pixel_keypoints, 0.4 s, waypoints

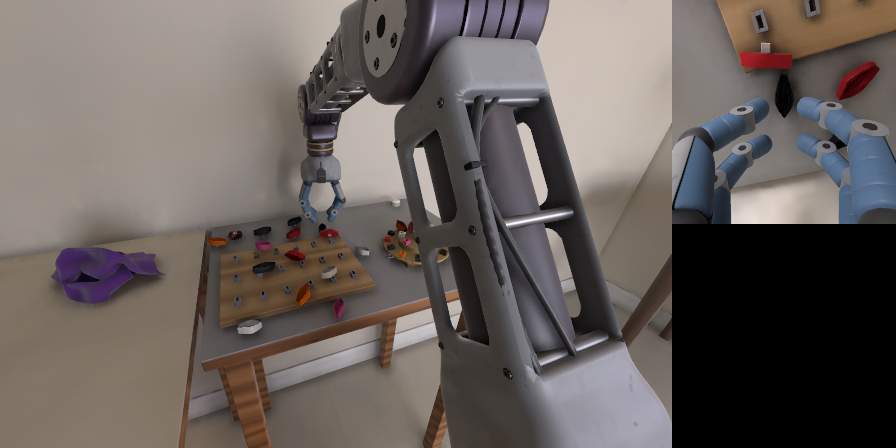R -35 -27 682, 0 88 48, -100 5 -8, 23, tips 19 -20 147, 18 19 147, -18 19 147, -18 -19 147. Base. Head -19 28. Camera 344, 0 -88 -47

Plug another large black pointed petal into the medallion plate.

R485429520496495518476496519t500498500i500503500m500503500r500498500 B500500500
